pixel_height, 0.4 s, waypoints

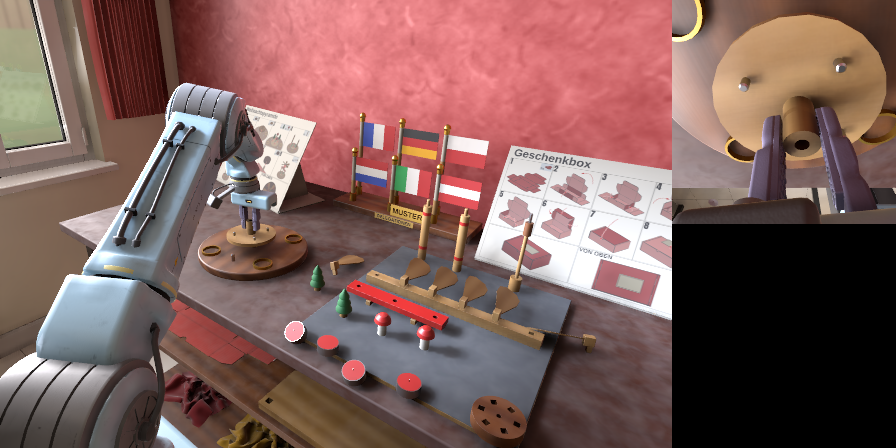R -207 418 925, 0 100 0, 92 0 -40, 21. Base. Camera 500, 1 41 91, 100 -3 0

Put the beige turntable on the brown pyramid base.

R248226070501500500479 B500500500
